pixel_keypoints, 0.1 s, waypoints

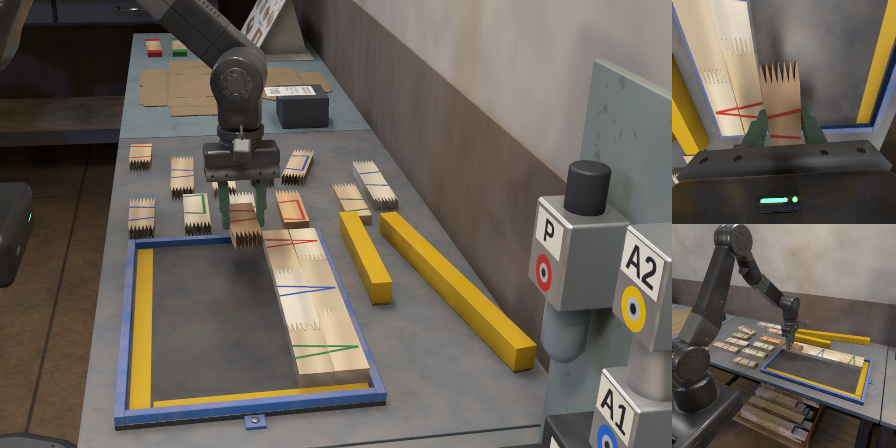R -144 -8 1334, -2 91 41, -98 7 -20, 42. Base. Camera 619, 2 -91 -41

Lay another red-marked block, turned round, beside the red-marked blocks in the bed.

R406393501423501500391504502 B500501500
